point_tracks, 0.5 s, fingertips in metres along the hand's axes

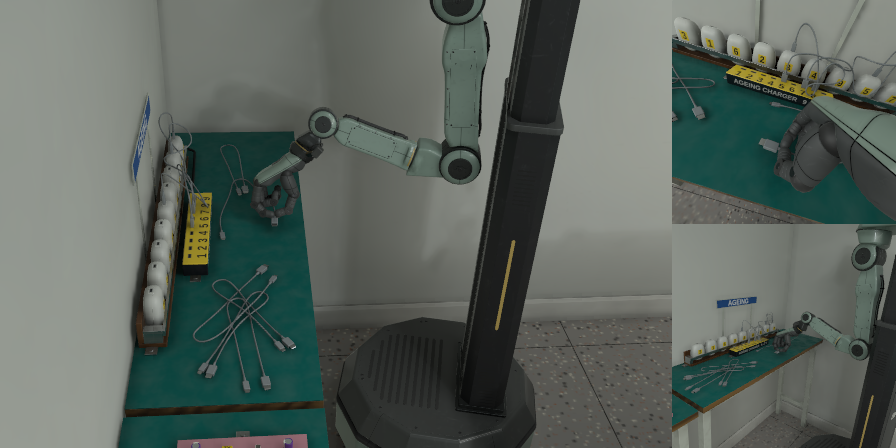R -151 -14 1968, 1 97 22, -100 1 1, 0, tips 22 46 129, 25 63 131, 8 53 82, -14 49 74. Base. Camera 1114, 4 -83 -56
0: (271.7, 168.7, 1.941)
1: (277.3, 217.3, 1.968)
2: (269.1, 217.4, 1.968)
3 thumb: (0.022, 0.046, 0.129)
4 index: (0.025, 0.063, 0.131)
5 middle: (0.008, 0.053, 0.082)
6 ring: (-0.014, 0.049, 0.074)
base: (0.000, 0.000, 0.000)

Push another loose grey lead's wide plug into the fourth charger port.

0: (271.7, 166.8, 1.939)
1: (277.4, 215.4, 1.966)
2: (269.2, 215.5, 1.966)
3 thumb: (0.023, 0.050, 0.127)
4 index: (0.025, 0.060, 0.129)
5 middle: (0.008, 0.054, 0.077)
6 ring: (-0.014, 0.051, 0.069)
